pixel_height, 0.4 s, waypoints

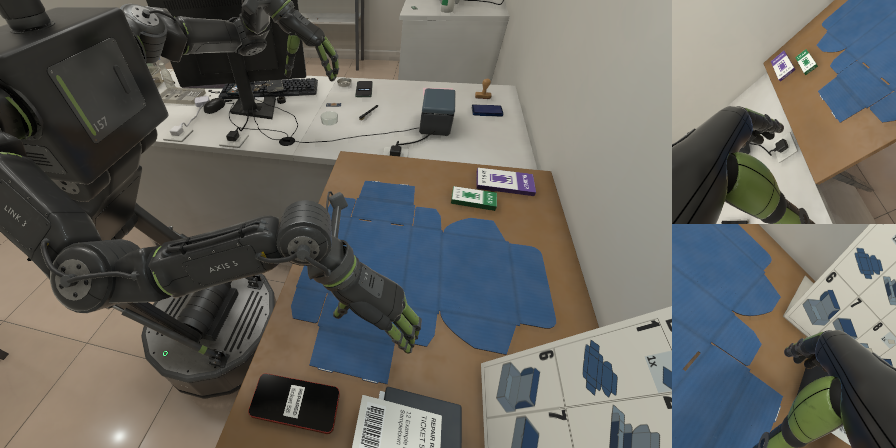R 34 508 266, -8 100 -3, 97 7 -24, 96, tips 15 -12 123, 21 106 124, 4 106 125, -13 107 122, -28 104 102. L -85 337 857, -2 100 1, -97 -2 24, 96, tips 15 12 123, 21 -106 124, 4 -106 125, -13 -107 122, -28 -104 102. Base. Camera 609, -4 72 69, 100 6 0

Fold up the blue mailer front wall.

R371330065t500500500i500500500m500500500r500500500l500500500 L356112212504501502500t500500500 B500500500
